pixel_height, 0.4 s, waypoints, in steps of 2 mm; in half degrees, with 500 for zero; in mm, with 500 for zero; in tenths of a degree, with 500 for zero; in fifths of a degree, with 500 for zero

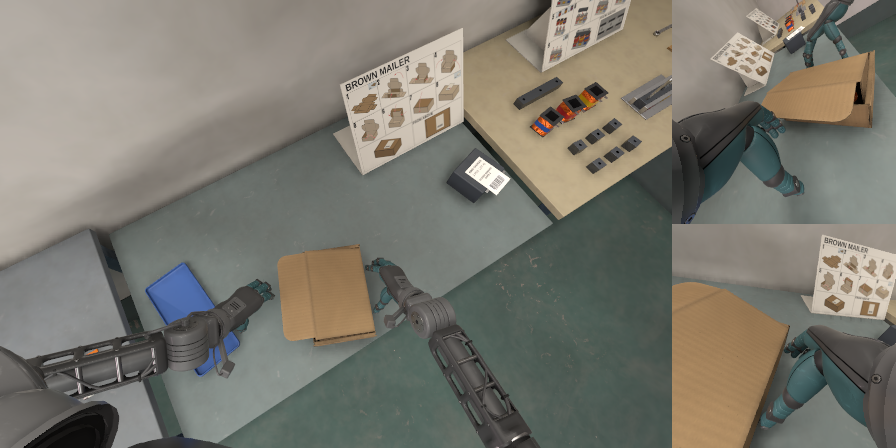R 101 882 162, -37 93 -4, -12 0 99, 96, tips 15 -11 123, 21 104 125, 4 105 125, -13 105 122. L -194 826 94, 0 100 1, -59 1 -81, 81, tips 15 1 124, 21 -95 125, 4 -94 125, -13 -95 121. Base. Head 26 69. Camera 1737, 0 93 36, 100 0 0

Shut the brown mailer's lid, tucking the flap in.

R371287427t500500500i500499500m500500500r500500500 L264310448500500500500t500500500i501500500m500500500r500500500 B500500500
